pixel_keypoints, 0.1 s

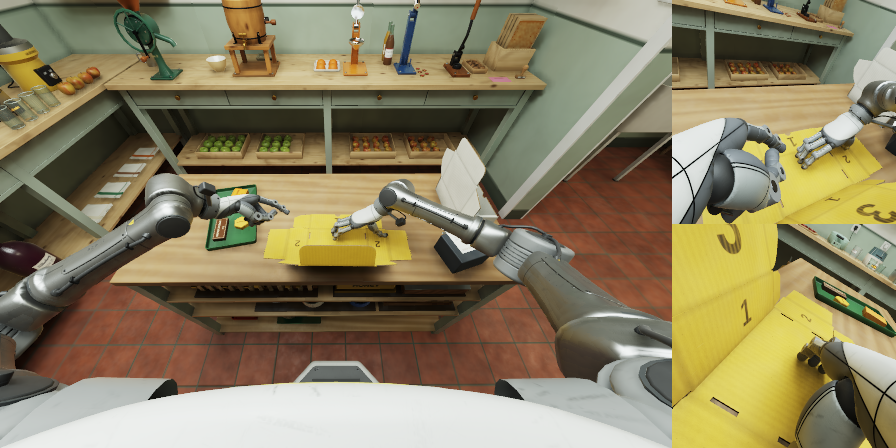R 88 58 816, 1 70 71, -100 0 2, 104, tips 6 -40 114, 25 143 112, 7 145 110, -11 143 108. L -167 11 597, 66 67 33, -21 59 -78, 0, tips 27 -86 102, 31 -118 131, 6 -44 72, -11 -40 63. Base. Head 0 52. Camera 1476, 0 -61 -79

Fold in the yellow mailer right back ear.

R524492515541526507507528513t500502501i500500500m502472513r500500500 L402467503431520535435513529t500500500i500500500m501500498r500500500 B500500500 E500499
